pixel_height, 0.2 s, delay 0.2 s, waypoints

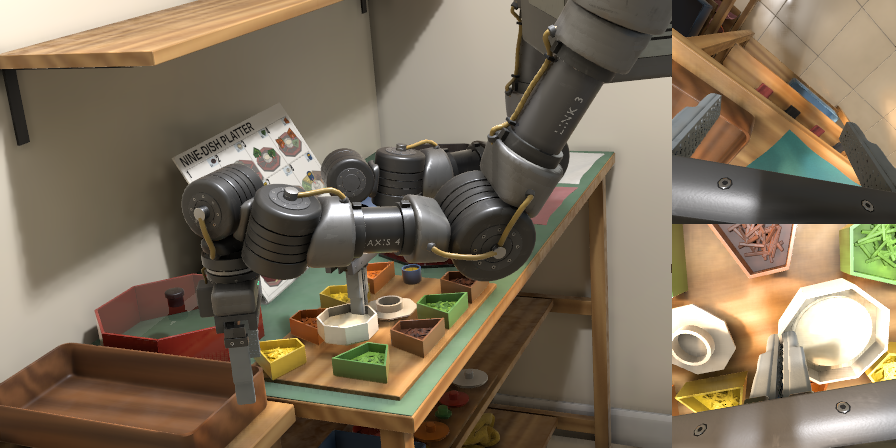R -28 630 1497, -1 100 0, -44 0 -90, 2. L -159 538 1118, 0 100 0, 2 0 -100, 110. Base. Camera 695, -3 31 95, 99 10 0

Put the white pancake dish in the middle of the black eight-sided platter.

R358297077500501500498 L247369156 B500500500
